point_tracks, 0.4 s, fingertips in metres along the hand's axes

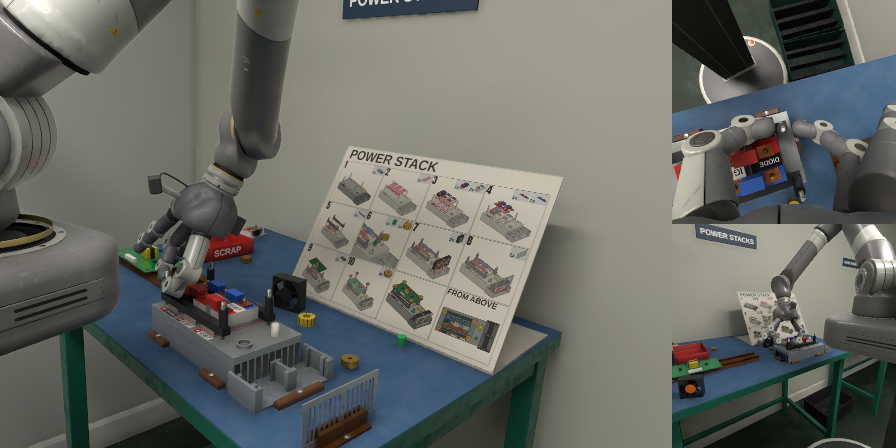R -271 96 849, -50 87 2, -44 -27 86, 21, tips 0 -23 157, 30 125 157, 0 21 160, -30 124 157. Base. Camera 391, 6 -97 -24
0: (200.7, 218.1, 0.847)
1: (165.1, 288.8, 0.832)
2: (161.0, 279.3, 0.867)
3 thumb: (0.000, -0.023, 0.157)
4 index: (0.030, 0.125, 0.157)
5 middle: (0.000, 0.021, 0.160)
6 ring: (-0.030, 0.124, 0.157)
base: (0.000, 0.000, 0.000)

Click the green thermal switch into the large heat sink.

0: (205.2, 198.2, 0.838)
1: (169.4, 269.6, 0.822)
2: (166.3, 260.6, 0.861)
3 thumb: (0.000, -0.025, 0.157)
5 middle: (0.000, 0.023, 0.160)
6 ring: (-0.030, 0.125, 0.157)
